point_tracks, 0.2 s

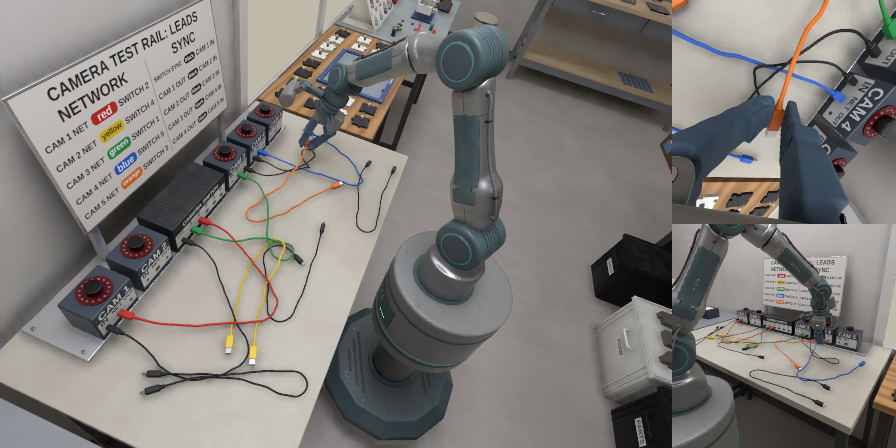R -98 -254 1200, -51 53 68, -86 -38 -34, 13. Base. Camera 842, 17 -65 -74
0: (322.1, 113.7, 1.118)
1: (308.1, 143.9, 1.205)
2: (298.8, 139.1, 1.194)
base: (0.000, 0.000, 0.000)

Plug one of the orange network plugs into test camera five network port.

0: (320.3, 107.9, 1.136)
1: (304.4, 138.9, 1.214)
2: (298.8, 137.1, 1.204)
